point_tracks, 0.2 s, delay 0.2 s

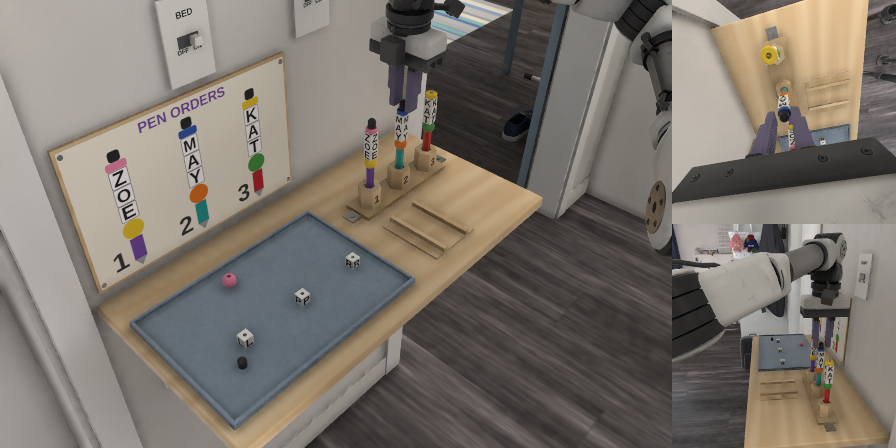R 107 -196 999, 1 76 65, 72 45 -53, 21. Camera 670, -1 -76 -65
0: (407.6, 26.2, 0.921)
1: (392.5, 94.8, 1.010)
2: (412.5, 103.7, 0.988)

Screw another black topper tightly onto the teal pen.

0: (408.2, 26.1, 0.921)
1: (390.1, 100.2, 0.996)
2: (415.4, 98.0, 1.001)
